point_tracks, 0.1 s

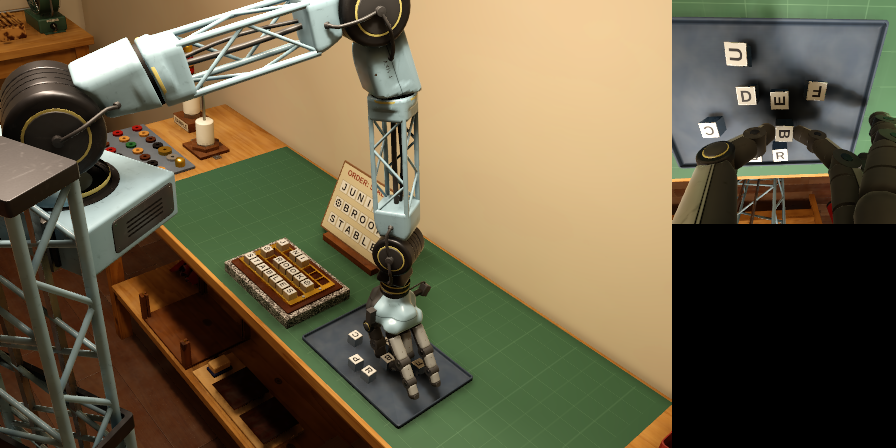R 110 281 1468, -3 85 53, 59 44 -67, 20, tips 0 -23 176, 30 113 166, 0 21 178, -30 115 165. Camera 1094, 5 -83 -56
0: (391.2, 310.9, 1.404)
1: (380.8, 349.5, 1.481)
2: (393.0, 360.3, 1.454)
3: (0.000, -0.023, 0.176)
4: (0.030, 0.113, 0.166)
5: (0.000, 0.021, 0.178)
6: (-0.030, 0.115, 0.165)

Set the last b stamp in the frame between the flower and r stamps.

0: (387.2, 296.7, 1.399)
1: (379.0, 338.2, 1.470)
2: (387.3, 344.6, 1.454)
3: (0.000, -0.020, 0.175)
4: (0.030, 0.110, 0.168)
5: (0.000, 0.016, 0.176)
6: (-0.030, 0.114, 0.166)
